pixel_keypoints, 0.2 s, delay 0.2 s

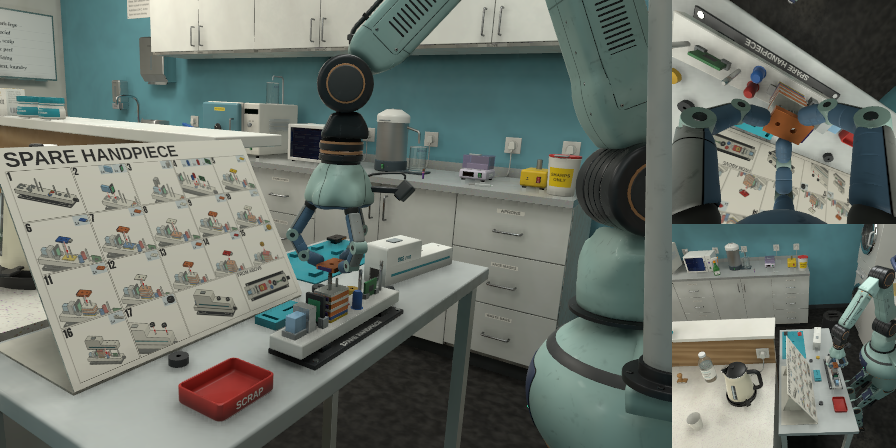R 0 61 752, -4 98 22, -56 16 -82, 32, tips 0 -24 132, 21 12 133, -21 12 132. Base. Camera 327, 4 -98 -22

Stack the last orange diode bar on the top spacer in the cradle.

R503443501506564493490572510t500501499i493499497m506499497
